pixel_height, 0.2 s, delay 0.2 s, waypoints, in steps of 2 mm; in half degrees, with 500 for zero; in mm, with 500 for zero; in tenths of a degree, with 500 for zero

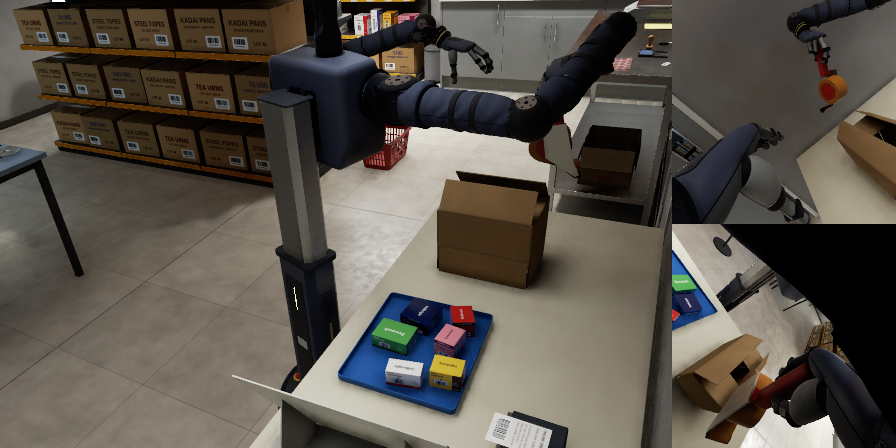R 513 478 1365, 13 93 35, -94 0 35, 17, tips 16 31 124, 24 62 125, 6 65 125, -10 43 56, -22 41 51. L 380 506 1770, 30 93 -23, -74 37 56, 96, tips 15 12 123, 21 -106 124, 5 -106 125, -13 -107 122, -28 -103 103. Base. Camera 1786, -4 49 87, 100 9 0

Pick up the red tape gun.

R558101654499499501485t499517494i498491497m500490496r500500500l500500500 L469074639500500501500t500500500i500499499r500499500l500499499 B546503584
